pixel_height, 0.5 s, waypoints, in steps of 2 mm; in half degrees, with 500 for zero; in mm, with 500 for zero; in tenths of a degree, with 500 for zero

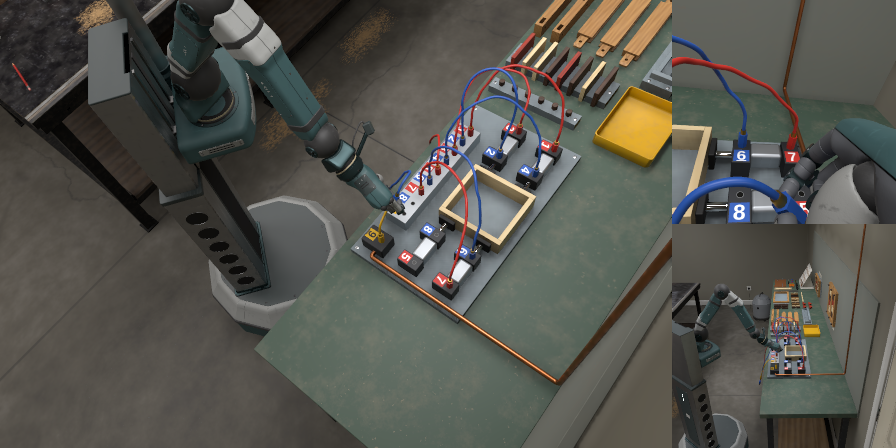R -39 1114 657, 44 88 19, 37 1 -93, 0, tips 12 35 105, 19 55 108, 7 45 62. Base. Camera 2100, -14 87 48, 99 16 0

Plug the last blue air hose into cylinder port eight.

R434223475499512472499t508519489i504480484m500500500
